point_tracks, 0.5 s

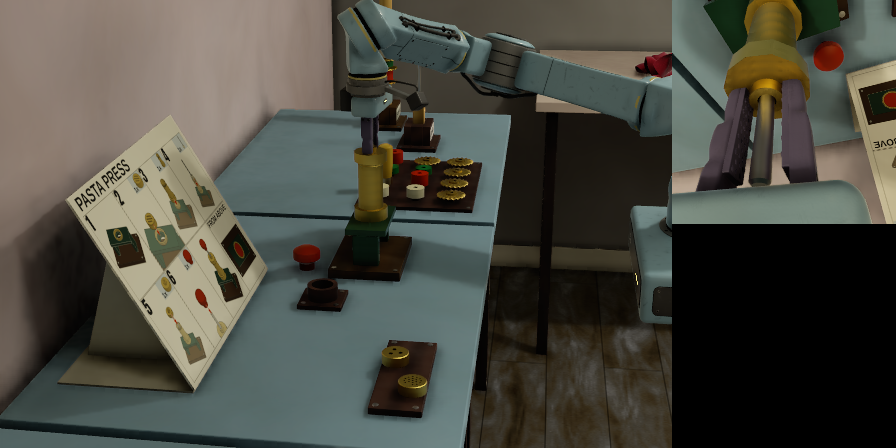R 54 -130 1850, 2 94 34, -31 33 -89, 21. Camera 727, -2 -94 -34
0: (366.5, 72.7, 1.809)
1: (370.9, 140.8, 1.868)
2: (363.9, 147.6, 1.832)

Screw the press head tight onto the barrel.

0: (362.8, 71.9, 1.815)
1: (369.3, 142.6, 1.859)
2: (358.0, 143.9, 1.854)
